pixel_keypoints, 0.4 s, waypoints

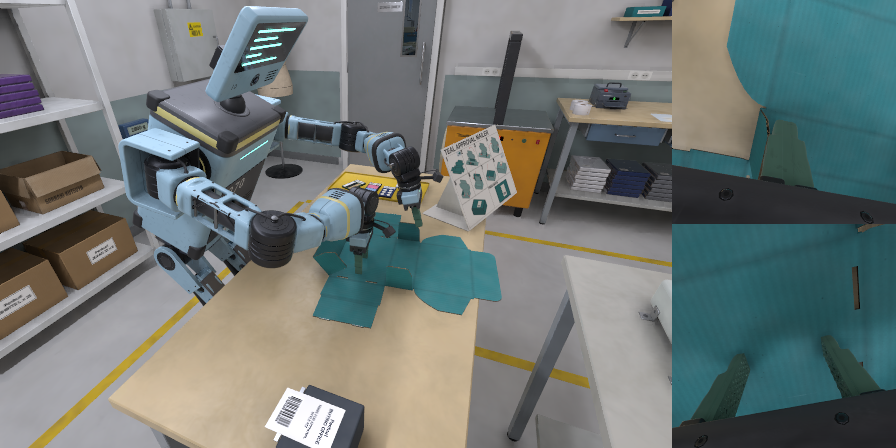R 78 116 1044, 3 86 51, -28 50 -82, 71. L 263 -5 1089, 30 87 40, -28 48 -83, 0. Base. Camera 650, -2 -86 -51

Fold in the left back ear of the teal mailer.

R525511506527549503521573510 L580455536590506533589501532 B500500500
